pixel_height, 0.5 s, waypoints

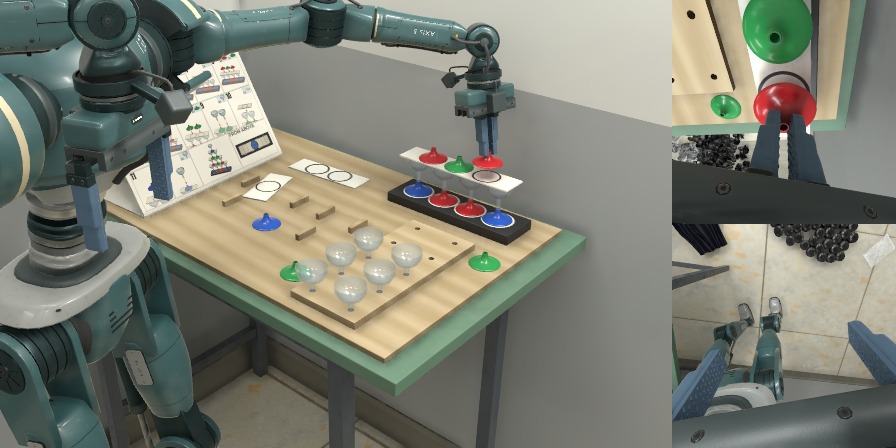R -220 391 756, 0 100 0, -37 0 -93, 110. L 287 629 1466, 10 98 -18, 87 0 49, 9. Base. Camera 807, -1 48 88, 100 1 0

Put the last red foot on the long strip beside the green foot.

R130211415 L486156161500500500497 B500500500
